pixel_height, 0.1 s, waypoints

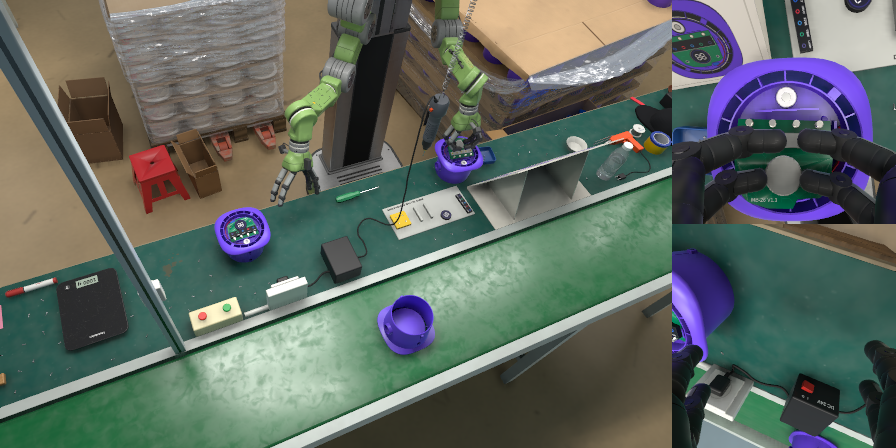R -30 1265 917, -3 89 -45, 75 32 58, 126, tips 18 -74 147, 18 74 147, -18 74 147, -18 -74 147. L 535 1279 1155, 11 97 -23, -97 6 -22, 7, tips 18 16 127, 18 -6 125, -18 -20 130, -18 20 130. Base. Camera 1400, 6 84 54, 100 -8 0

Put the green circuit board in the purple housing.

R295193135500500499500i500500500r500500500 L461148122499498499500t500500500i500501499m500513493r500485492 B500500500
